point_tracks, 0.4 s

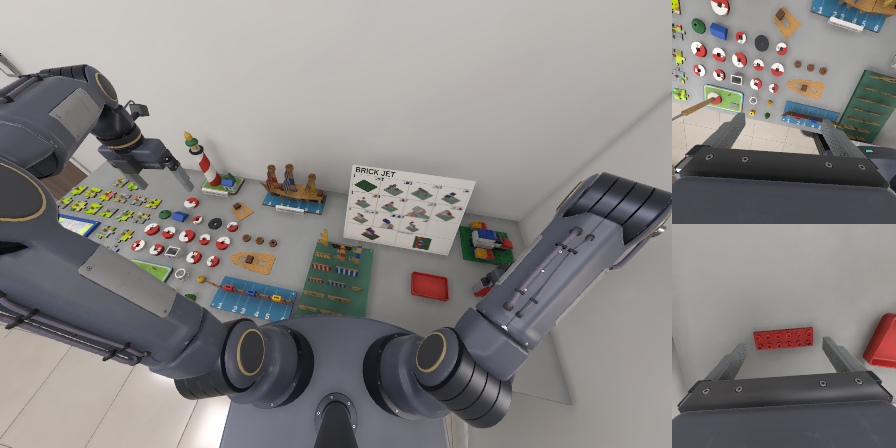R 542 223 776, 0 56 83, -100 3 -2, 110. L -428 -97 561, 0 57 82, 100 5 -3, 110. Base. Camera 805, 0 -56 -83
0: (514.6, 274.7, 0.676)
1: (510.0, 286.6, 0.777)
2: (473.0, 288.0, 0.774)
10: (127.5, 142.8, 0.462)
11: (189.4, 185.2, 0.559)
12: (138.9, 183.0, 0.563)
base: (0.000, 0.000, 0.000)

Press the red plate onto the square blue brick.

0: (510.3, 276.4, 0.693)
1: (506.4, 288.0, 0.794)
2: (470.4, 289.7, 0.791)
10: (127.6, 142.8, 0.462)
11: (189.5, 185.2, 0.559)
12: (139.0, 183.0, 0.563)
